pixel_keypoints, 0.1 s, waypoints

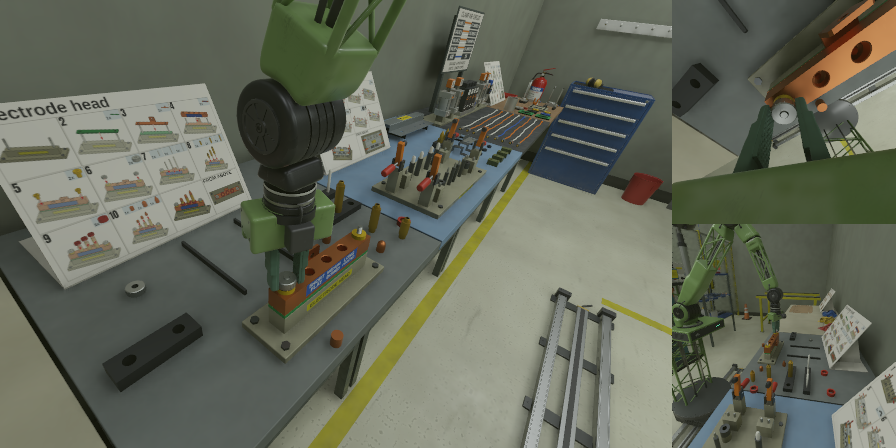R -75 88 480, -12 83 55, 86 -19 47, 29. Base. Camera 446, 12 -83 -55

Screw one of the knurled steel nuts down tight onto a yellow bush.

R451485498442584522455587476 B500500500
